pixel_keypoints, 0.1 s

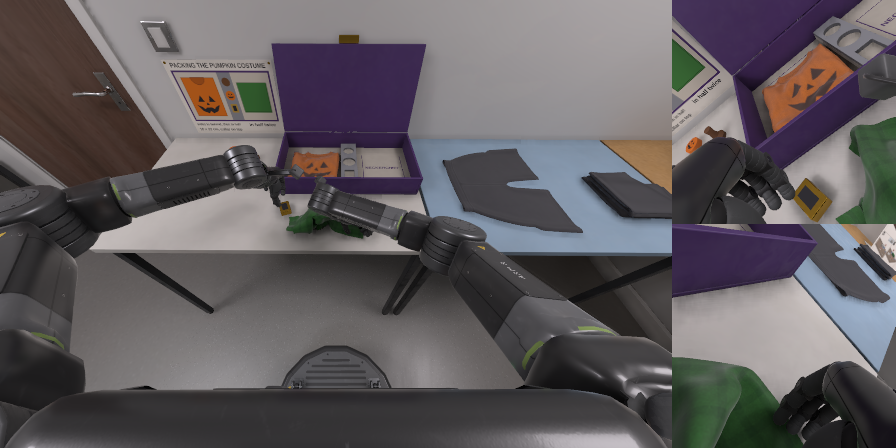R 64 18 753, 0 61 80, 94 -27 20, 31, tips 14 24 124, 21 70 125, 4 70 125, -12 71 121, -27 73 109. L -171 -80 679, 0 61 80, 0 80 -61, 32, tips 15 -23 124, 21 -71 125, 4 -70 125, -13 -71 122, -28 -73 109. Base. Head 0 52. Camera 1424, 0 -61 -80

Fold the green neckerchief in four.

R521472505512510505524505502t501501500i500499500m500499500r499498500l500498500 L434411501442471496444448505t500500500i500500500m500500500r500499500l500500500 B500500500 E501500
